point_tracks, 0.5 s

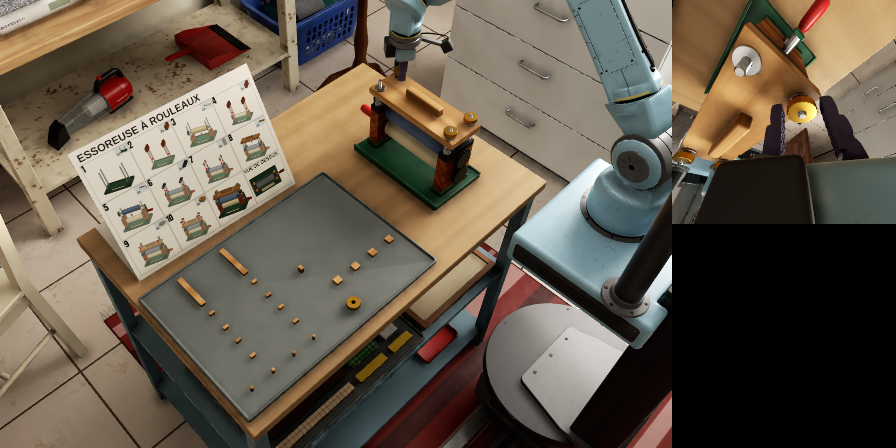R 148 -338 1500, 0 63 78, -12 -77 62, 36. Base. Camera 1168, 0 -62 -78
0: (405.2, 27.6, 1.406)
1: (402.9, 81.1, 1.482)
2: (398.4, 65.3, 1.517)
base: (0.000, 0.000, 0.000)

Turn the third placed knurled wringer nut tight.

0: (411.0, 25.1, 1.413)
1: (418.0, 73.5, 1.500)
2: (394.6, 67.4, 1.514)
